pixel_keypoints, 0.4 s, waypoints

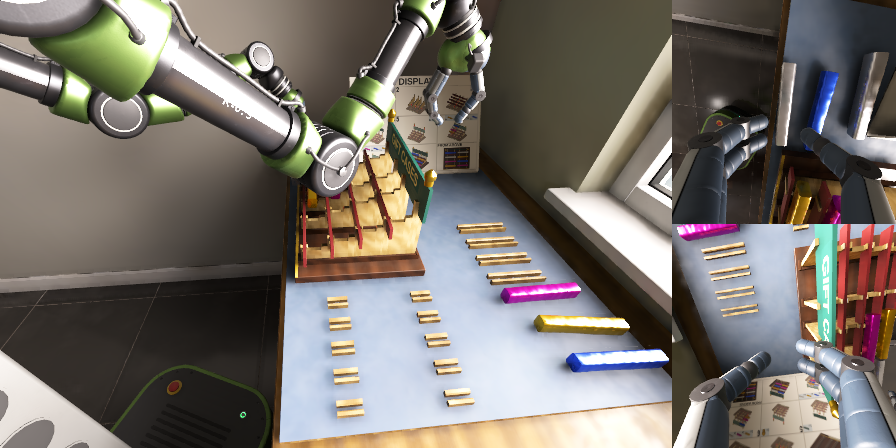R 232 -223 630, -1 77 64, -100 2 -4, 28, tips 0 -23 146, 12 22 147, -12 22 146. L -135 -250 930, 0 77 64, 99 -9 12, 36, tips 0 27 146, 12 -26 147, -12 -26 147. Base. Camera 523, 1 -77 -64

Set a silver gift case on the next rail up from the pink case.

R623268536617360532597360532i500500500m500499500 L452335528466391526446393525t500500500i500500500m500500500 B500500500
